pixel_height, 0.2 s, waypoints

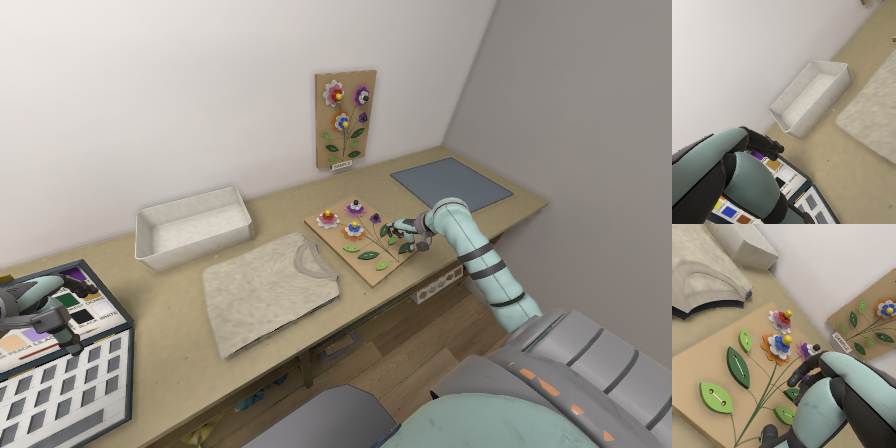R 209 509 442, 0 100 0, -59 0 81, 31, tips 13 9 92, 13 69 92, 6 36 60. L -368 355 142, 0 100 0, 50 0 -87, 81, tips 13 10 103, 18 -89 104, 3 -90 105. Base. Head -30 40. Camera 608, 3 70 71, 100 -5 0

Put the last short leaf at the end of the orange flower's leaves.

R407233106500500500502t500499500i499502500m500500502 L082316253 B500500500
